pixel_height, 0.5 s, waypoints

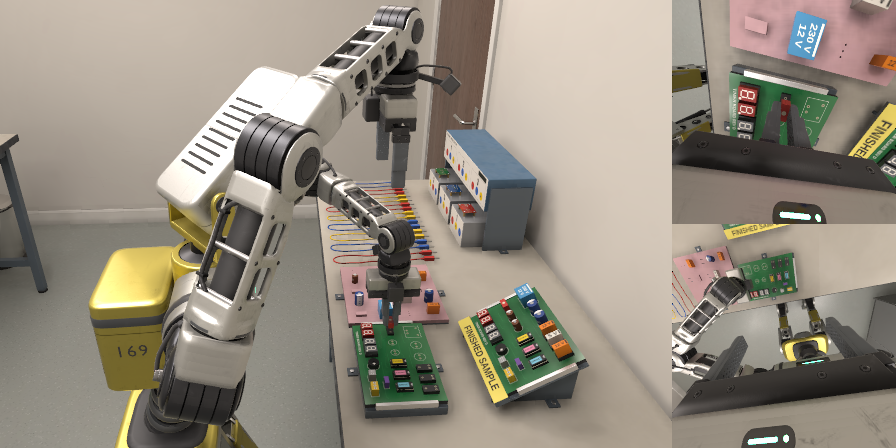R 89 317 822, 0 100 0, 12 0 -99, 110. L 128 742 983, 0 100 0, 100 0 8, 11. Base. Camera 793, 0 46 89, 100 -1 0

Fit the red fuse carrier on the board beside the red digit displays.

R389165476 L389320045500500500489 B500500500
